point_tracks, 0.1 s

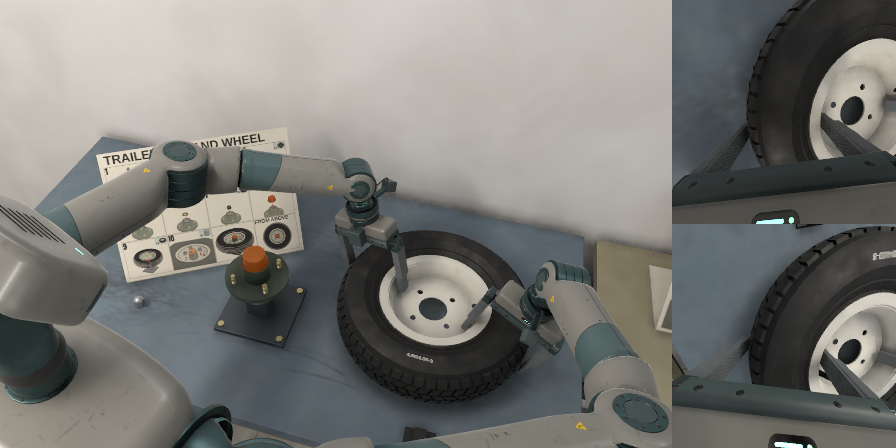R 323 245 1192, -22 56 80, -77 -61 21, 128. L 92 116 1313, 20 78 59, 78 24 -58, 127. Base. Camera 1086, 1 -69 -72
0: (522.7, 318.7, 1.096)
1: (525.0, 368.1, 1.177)
2: (464.9, 320.6, 1.208)
10: (367.2, 233.5, 1.242)
11: (404.0, 285.0, 1.270)
12: (350.0, 265.5, 1.356)
base: (0.000, 0.000, 0.000)

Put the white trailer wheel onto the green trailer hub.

0: (522.6, 318.8, 1.095)
1: (516.5, 361.6, 1.180)
2: (472.7, 326.9, 1.203)
10: (367.7, 233.6, 1.242)
11: (396.6, 282.3, 1.282)
12: (357.4, 268.1, 1.344)
